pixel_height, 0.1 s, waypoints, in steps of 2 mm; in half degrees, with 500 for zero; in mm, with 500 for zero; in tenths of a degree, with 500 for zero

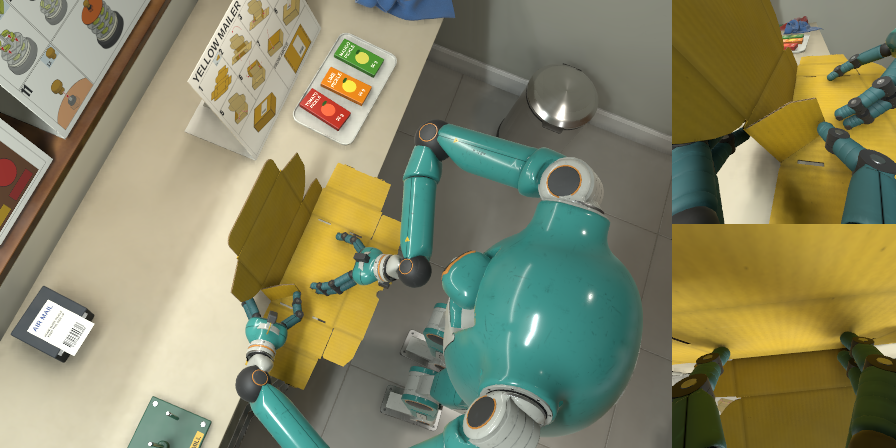R 120 1549 454, -71 66 25, -38 -5 -92, 122, tips 0 -70 145, 12 69 147, -12 69 146. L -1 1520 376, 18 37 91, 96 16 -25, 75, tips 0 46 145, 12 -46 146, -12 -46 147. Base. Camera 2390, 8 94 33, 100 -9 0

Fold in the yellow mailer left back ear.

R330262413500501496485t500505501i500488503m500500500 L282293421500500503508t500506500i500499500m500498500 B500501500
